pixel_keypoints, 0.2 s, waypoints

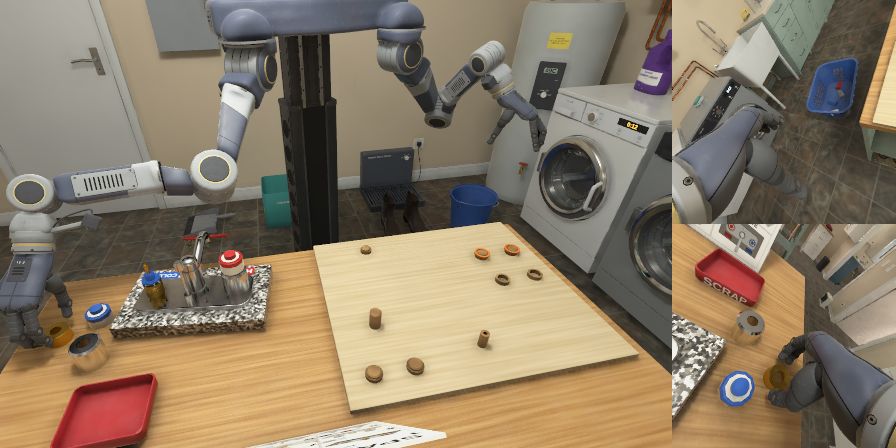R -511 184 654, 2 84 55, -2 55 -84, 50, tips 15 14 124, 24 79 126, 7 79 126, -10 41 59, -22 41 53. L 489 -222 993, 2 83 55, -89 -24 40, 96, tips 15 12 123, 21 -106 124, 4 -106 125, -13 -107 122, -28 -104 102. Base. Camera 539, -2 -84 -55

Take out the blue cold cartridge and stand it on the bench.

R201547495245603499219649491t500499500i500501500m500501500r500500505l501498504 L687312500653374500698384500 B500500500
